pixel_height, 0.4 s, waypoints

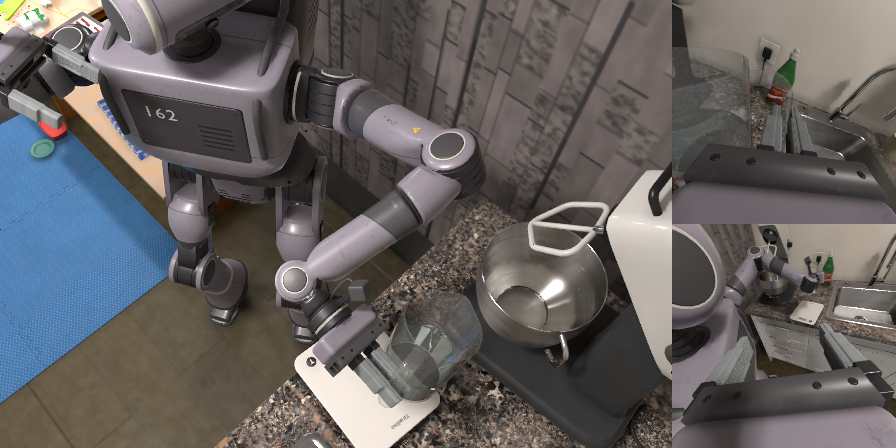R -395 666 644, 87 37 -32, -32 -6 -94, 94. L 82 839 249, 67 20 -72, -69 -22 -69, 12. Camera 1061, 0 85 53, 100 0 0

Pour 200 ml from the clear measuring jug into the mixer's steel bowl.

R072094395 L427368262488509511488
